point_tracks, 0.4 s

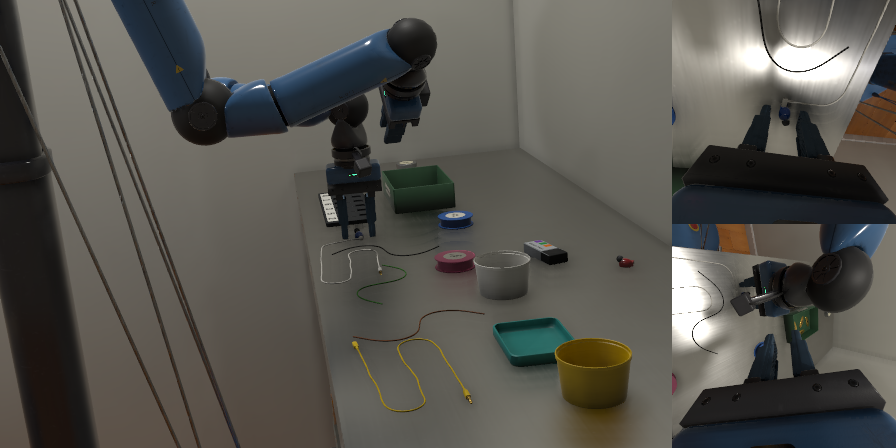R 92 -159 1586, -8 47 88, -18 -87 45, 22. L 40 11 1706, 10 96 26, -100 10 1, 38. Base. Camera 473, -10 -96 -26
0: (400.4, 85.0, 1.480)
1: (392.6, 138.4, 1.576)
2: (387.4, 117.5, 1.595)
10: (351.4, 163.9, 1.674)
11: (341.5, 230.5, 1.706)
12: (373.3, 227.4, 1.705)
base: (0.000, 0.000, 0.000)

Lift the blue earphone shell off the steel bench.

0: (400.5, 85.1, 1.480)
1: (392.8, 138.4, 1.576)
2: (387.6, 117.5, 1.595)
10: (351.5, 163.9, 1.674)
11: (352.1, 229.5, 1.706)
12: (363.1, 228.5, 1.706)
